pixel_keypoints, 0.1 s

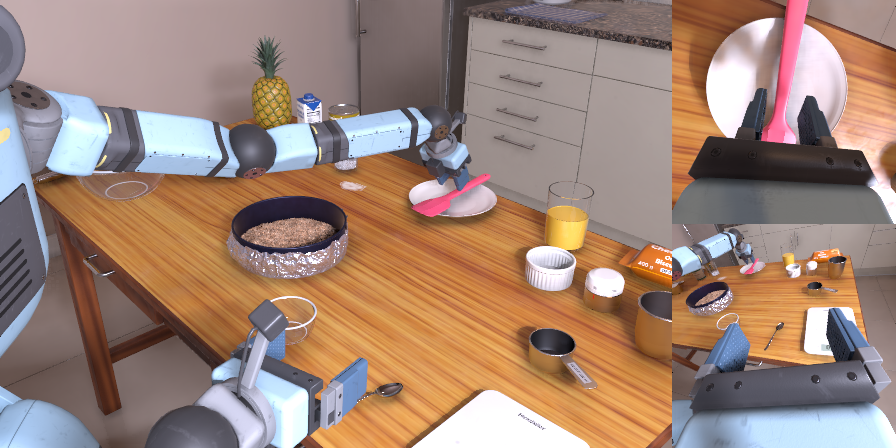R -22 142 710, 57 -29 77, 82 23 -52, 94. L 264 -102 1555, 35 62 70, 72 30 -63, 40. Camera 1461, -2 -89 -46

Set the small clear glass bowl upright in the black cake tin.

R398791500 L597351478622413479600403479
